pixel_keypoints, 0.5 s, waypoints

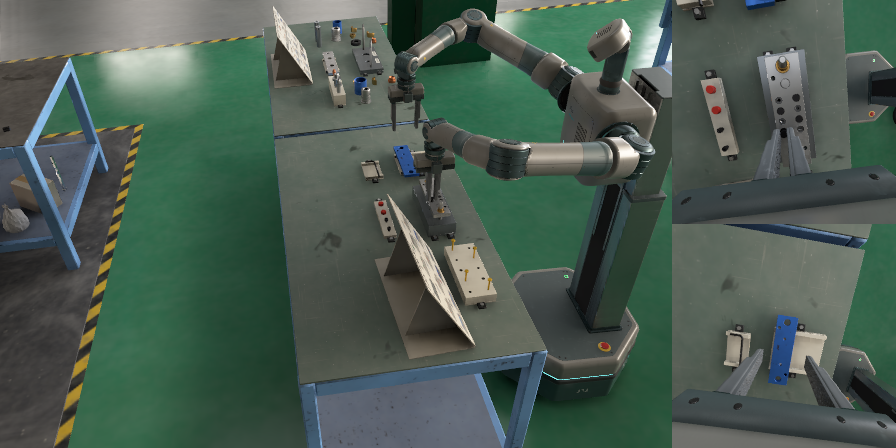R 268 -380 2343, 5 77 63, 99 -13 8, 76. L 330 -96 2075, 5 78 63, 99 -12 6, 12. Base. Camera 1360, -5 -77 -63

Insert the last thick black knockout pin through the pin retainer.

R568311500555355500580351500 L596417503597460502592461503 B500500500
